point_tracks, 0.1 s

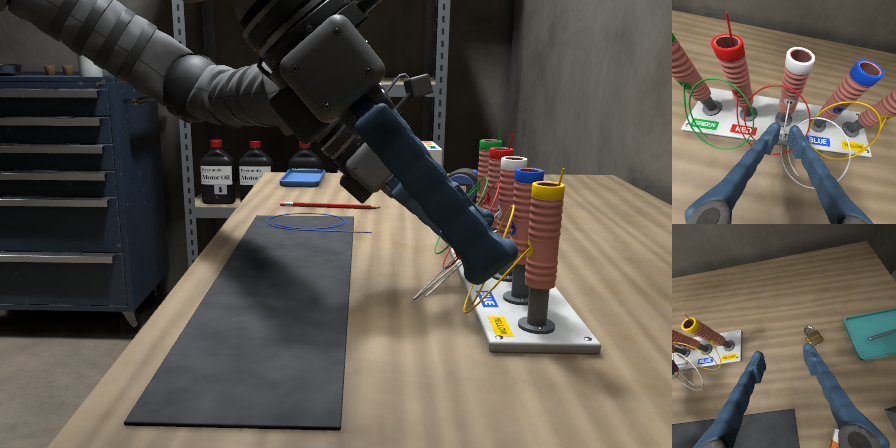R 90 7 432, 64 75 17, -4 26 -97, 60. L 146 19 750, 74 65 14, -4 26 -96, 13. Camera 270, 0 -97 -26
0: (354.8, 90.9, 0.411)
1: (462.8, 218.2, 0.470)
2: (481.9, 251.5, 0.393)
10: (385.5, 169.2, 0.733)
11: (464.6, 243.5, 0.734)
12: (460.5, 235.2, 0.766)

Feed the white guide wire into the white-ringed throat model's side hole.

0: (355.0, 91.0, 0.411)
1: (462.9, 218.1, 0.470)
2: (482.1, 251.7, 0.393)
10: (379.0, 176.5, 0.735)
11: (457.1, 251.0, 0.737)
12: (453.3, 242.4, 0.769)
